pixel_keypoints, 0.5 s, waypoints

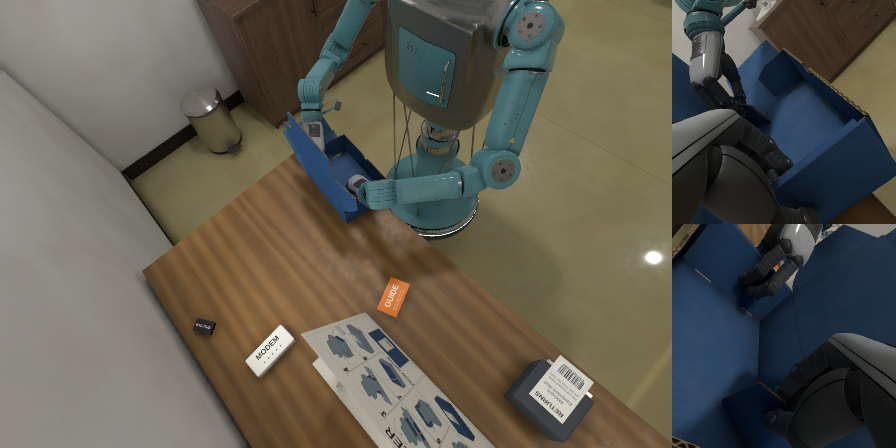R -64 -197 1140, -8 60 79, 8 80 -60, 0, tips 15 39 123, 21 51 125, 5 49 124. L 79 -77 1072, 9 40 91, 61 70 -37, 26, tips 18 -18 124, 21 -53 123, 4 -64 123. Base. Camera 960, -14 -46 -88

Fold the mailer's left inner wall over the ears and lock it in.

R482366503480407503481414503t504531485i498478488m501486490 L522441500527478501517458502t497500501i500496502m500496502 B500500500
